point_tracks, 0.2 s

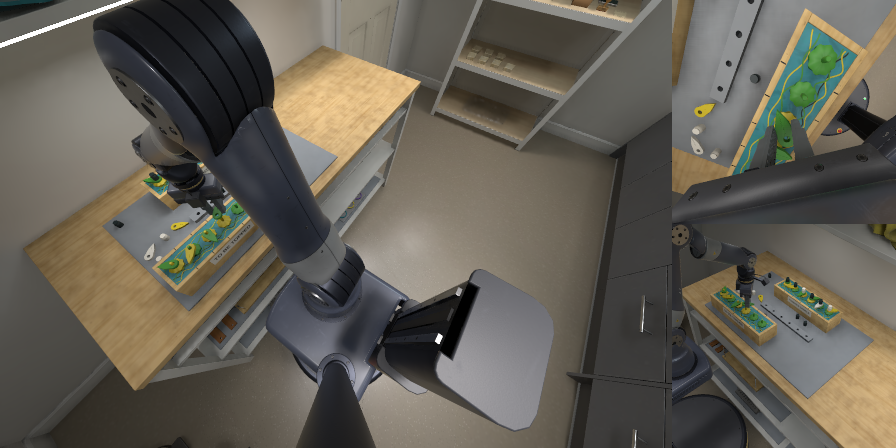R -338 -41 632, 0 47 88, 99 -15 8, 23. Base. Camera 674, 0 -47 -88
0: (191.1, 181.1, 0.526)
1: (207.5, 209.4, 0.630)
2: (223.0, 207.2, 0.633)
base: (0.000, 0.000, 0.000)

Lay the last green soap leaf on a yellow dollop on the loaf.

0: (192.4, 181.6, 0.532)
1: (208.7, 209.4, 0.636)
2: (223.6, 207.5, 0.639)
